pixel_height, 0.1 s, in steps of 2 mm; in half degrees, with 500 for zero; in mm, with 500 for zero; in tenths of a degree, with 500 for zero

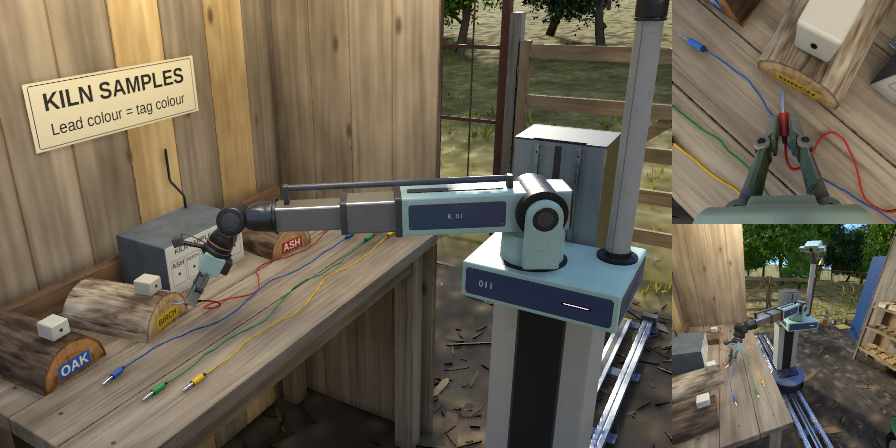R -376 734 1383, -51 86 -8, -16 0 99, 13. Base. Camera 1680, -1 37 93, 100 4 0

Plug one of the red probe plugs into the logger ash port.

R200289473500523500487
